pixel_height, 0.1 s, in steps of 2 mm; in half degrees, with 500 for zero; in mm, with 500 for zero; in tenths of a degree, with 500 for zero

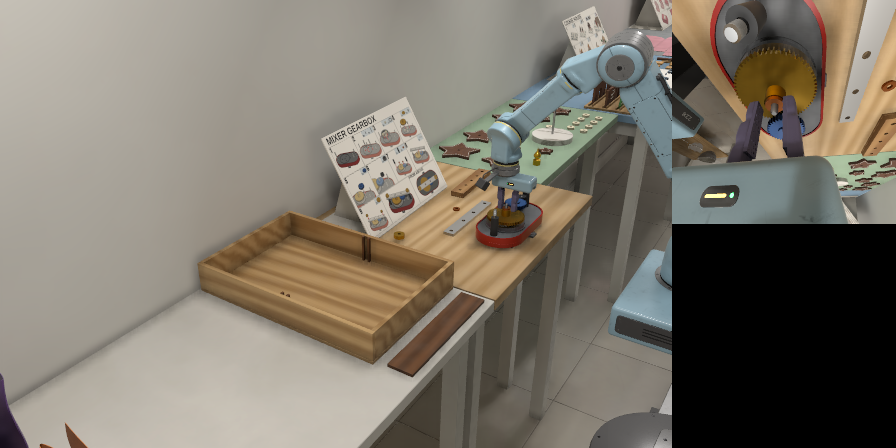R 403 765 1578, 1 100 0, -80 1 60, 25. Base. Camera 1702, -2 46 89, 100 4 0

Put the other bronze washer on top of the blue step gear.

R501202469 B500500500
